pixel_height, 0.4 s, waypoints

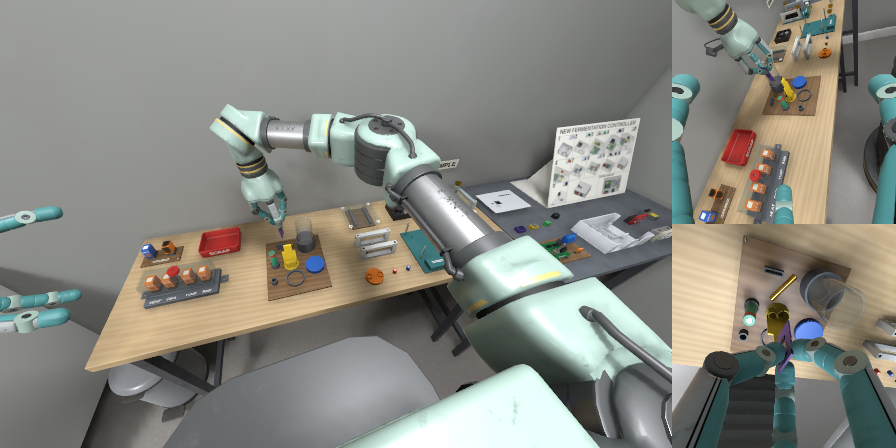R -157 408 434, 13 99 0, 99 -13 -1, 8, tips 0 -7 146, 11 8 147, -12 8 147. L -371 258 167, 70 42 58, 67 -9 -74, 142, tips 0 82 147, 71 -41 147, -71 -41 147. Base. Camera 581, 0 70 72, 100 0 0

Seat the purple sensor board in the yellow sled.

R278224181504400491492t500511494i496492496m504492496 L056274323500500500500
